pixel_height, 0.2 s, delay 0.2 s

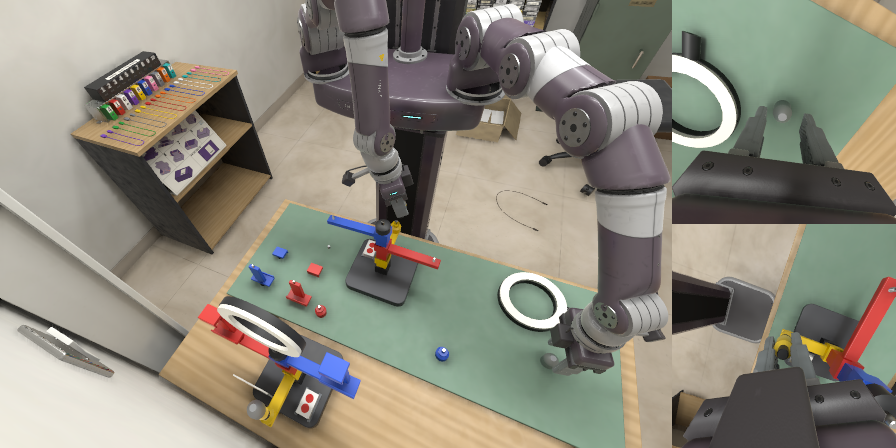R 95 598 515, 27 96 2, 9 -1 -100, 20. L 376 704 187, 0 100 0, -23 0 -97, 44. Base. Camera 765, -8 78 62, 99 11 0

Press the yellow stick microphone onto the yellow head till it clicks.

R394208161499501498480 L560355061 B500500500
